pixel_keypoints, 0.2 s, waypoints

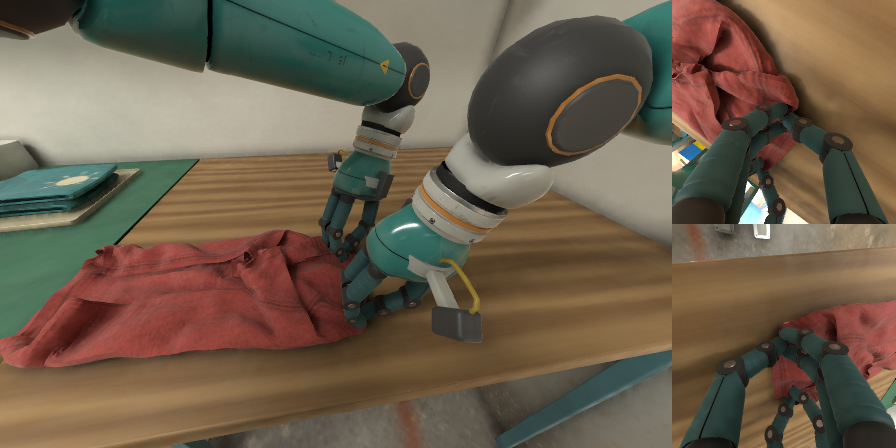R 34 101 266, -35 72 60, -93 -21 -28, 0, tips 0 -6 145, 12 5 147, -12 4 148. L 9 38 354, -27 89 37, 78 -2 62, 0, tips 0 6 145, 12 -4 148, -12 -5 147. Base. Head 0 36. Camera 255, 0 -81 -58

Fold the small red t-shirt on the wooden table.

R584522502535627499520624500t500525485i500479488m500476486 L528423498510532502500534503t500473484i500524487m500523488 E500500
